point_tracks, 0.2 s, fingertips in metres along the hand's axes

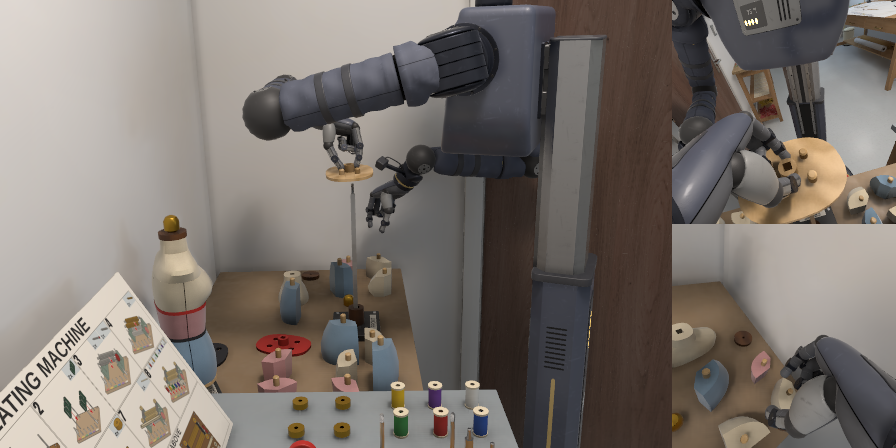R 107 3 1721, -19 97 15, -50 -23 83, 24, tips 15 20 124, 15 74 125, 6 43 75, -10 40 67, -21 39 60. L 29 -132 1422, 20 97 -13, -98 20 -1, 10, tips 16 -29 124, 15 -62 126, 7 -45 63, -10 -43 56, -22 -42 51. Base. Camera 680, -3 -96 -29
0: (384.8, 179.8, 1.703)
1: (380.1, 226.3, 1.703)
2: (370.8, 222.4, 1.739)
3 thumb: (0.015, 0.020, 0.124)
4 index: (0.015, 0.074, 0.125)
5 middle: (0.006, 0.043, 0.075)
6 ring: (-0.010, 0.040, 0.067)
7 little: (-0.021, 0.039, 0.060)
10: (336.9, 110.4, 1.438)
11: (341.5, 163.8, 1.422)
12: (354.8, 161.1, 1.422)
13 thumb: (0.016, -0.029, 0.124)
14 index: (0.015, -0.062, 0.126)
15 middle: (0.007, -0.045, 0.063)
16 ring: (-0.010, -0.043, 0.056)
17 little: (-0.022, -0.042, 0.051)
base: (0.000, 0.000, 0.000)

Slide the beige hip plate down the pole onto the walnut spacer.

0: (384.8, 179.8, 1.703)
1: (380.1, 226.2, 1.703)
2: (370.8, 222.3, 1.739)
3 thumb: (0.015, 0.019, 0.124)
5 middle: (0.006, 0.044, 0.075)
10: (339.7, 115.3, 1.435)
11: (346.0, 168.4, 1.419)
12: (355.0, 166.6, 1.418)
13 thumb: (0.018, -0.043, 0.120)
14 index: (0.018, -0.048, 0.121)
16 ring: (-0.011, -0.043, 0.056)
17 little: (-0.021, -0.042, 0.052)
